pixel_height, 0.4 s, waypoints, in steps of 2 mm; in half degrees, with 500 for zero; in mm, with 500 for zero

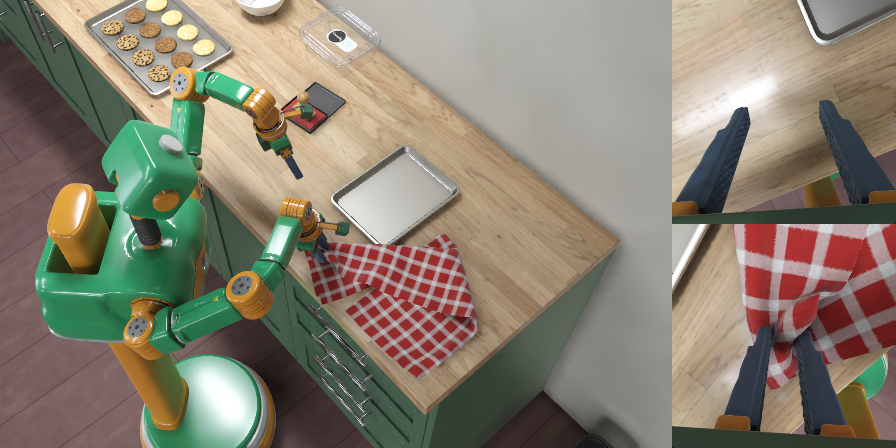R -62 1507 934, 20 96 17, -26 22 -94, 21. L -129 1405 1113, 23 97 9, 34 1 -94, 60. Camera 2439, -2 83 56, 100 2 0

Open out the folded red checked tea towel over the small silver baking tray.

R322248474500500500509 L292162517
